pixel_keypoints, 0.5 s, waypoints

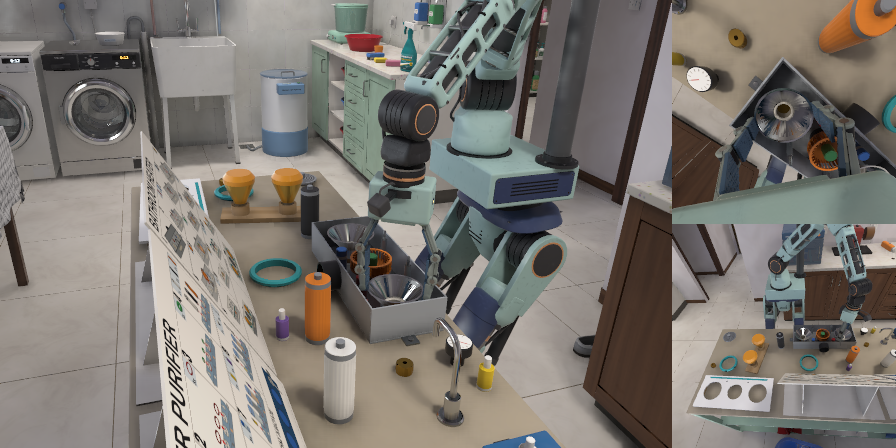R 98 98 941, -2 92 40, -96 -13 24, 91. Base. Camera 1361, 2 -91 -41

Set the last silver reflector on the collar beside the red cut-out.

R563488500597597498522579502 B500500500
